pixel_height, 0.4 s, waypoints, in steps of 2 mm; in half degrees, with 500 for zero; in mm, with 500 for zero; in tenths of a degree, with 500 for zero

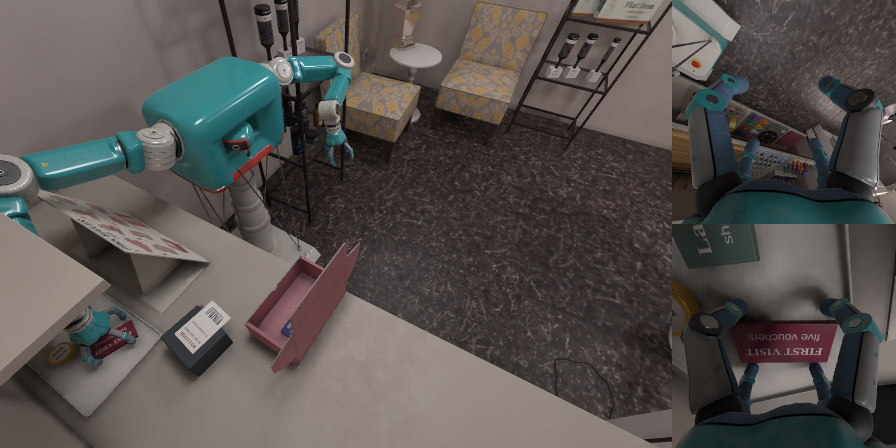R -582 827 265, 0 100 1, 99 0 -11, 99, tips 0 -57 123, 56 0 123, 0 56 123, -56 0 123. L 28 872 1057, 22 97 -13, 52 0 86, 96, tips 0 54 123, 55 0 123, 0 -55 123, -55 0 123. Base. Camera 1696, 1 79 62, 100 -1 0

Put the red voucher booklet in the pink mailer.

R111338432500500500493t500506500i495500500m500495500r506500500 L339156412500500500501t500499500i501500500m500500500r500500500 B500500500
